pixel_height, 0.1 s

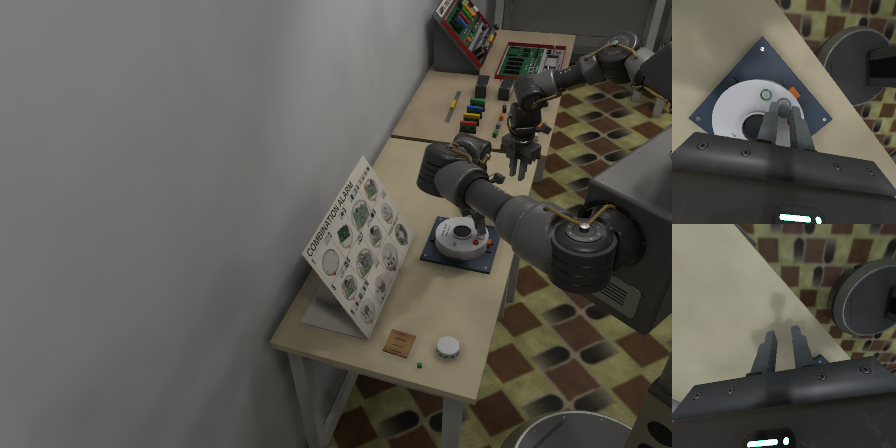R 453 1121 1485, 0 100 0, 61 0 -80, 22. L 307 1147 1282, 21 98 4, 21 0 -98, 17. Base. Camera 1227, -6 65 76, 100 9 0

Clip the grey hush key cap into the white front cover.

R516173107 L479228076501500501492 B500500500
